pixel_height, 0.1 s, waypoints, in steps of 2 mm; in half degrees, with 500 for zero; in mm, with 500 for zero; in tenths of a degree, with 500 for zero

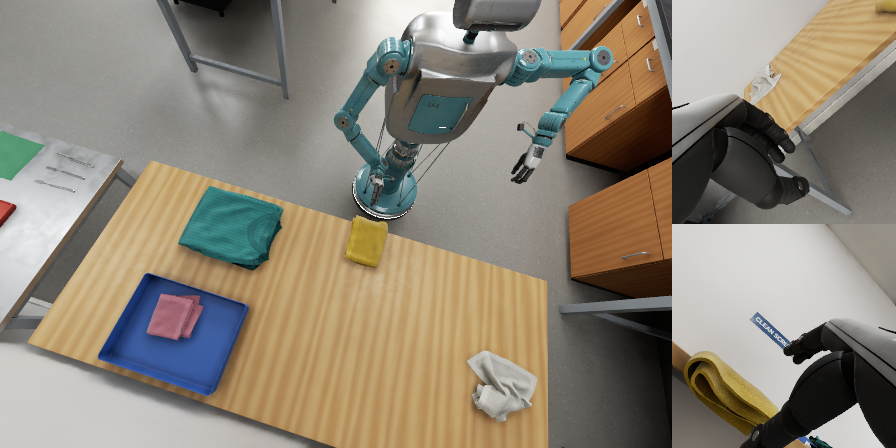R 250 1068 523, -25 38 -89, -10 -93 -36, 96, tips 15 -12 123, 21 105 124, 4 107 126. L 813 896 587, -5 98 -17, 27 17 95, 29, tips 15 -25 124, 21 -69 125, 4 -69 125. Base. Camera 1887, 7 93 36, 100 -7 0

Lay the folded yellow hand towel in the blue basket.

R372206406494500501500t500500500i500501500m500500500 L514175496500501500501t500500500 B500499500
